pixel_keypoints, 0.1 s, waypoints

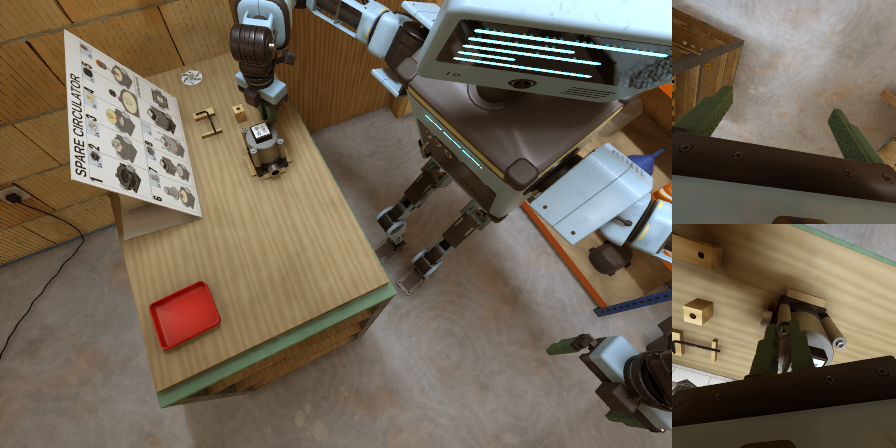R -171 -272 881, -2 41 91, 83 52 -22, 14. L 404 255 562, -3 42 91, 59 74 -32, 110. Base. Camera 838, 3 -41 -91

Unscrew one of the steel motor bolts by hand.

R425282501431334502435343499 L808732500780787500714681500 B500500500
